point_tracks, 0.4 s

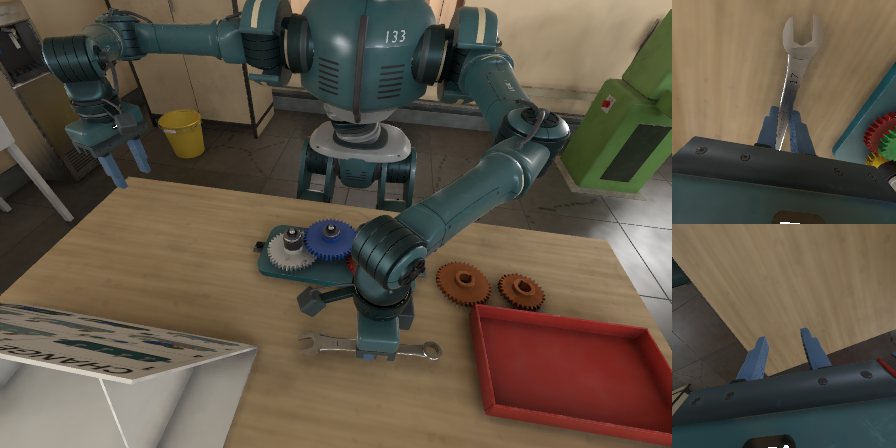R -398 -98 635, -3 72 70, -40 63 -66, 46. L 49 179 485, -3 72 70, 8 -69 72, 17. Base. Camera 502, 3 -72 -69
0: (102.0, 114.4, 0.551)
1: (144.4, 164.1, 0.657)
2: (116.8, 182.0, 0.613)
10: (377.5, 298.0, 0.401)
11: (368.2, 331.5, 0.498)
12: (368.1, 355.2, 0.471)
base: (0.000, 0.000, 0.000)

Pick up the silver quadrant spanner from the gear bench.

0: (102.0, 114.2, 0.551)
1: (144.4, 163.9, 0.657)
2: (116.8, 181.9, 0.613)
10: (378.2, 295.1, 0.396)
11: (368.6, 334.7, 0.487)
12: (368.6, 347.6, 0.472)
